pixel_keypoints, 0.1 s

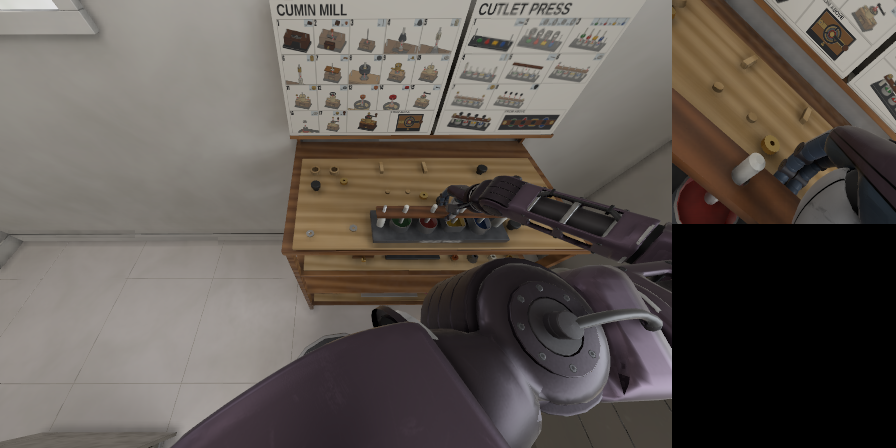R 307 -37 627, 1 55 84, 0 -84 55, 32, tips 13 17 105, 20 61 105, 5 61 105, -9 34 50, -17 31 48. Base. Head -30 57. Camera 610, 0 -54 -84

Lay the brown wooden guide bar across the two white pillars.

R628434502610492497604466506t500481501i495524500m499475466r500499502l500500502 B500500500
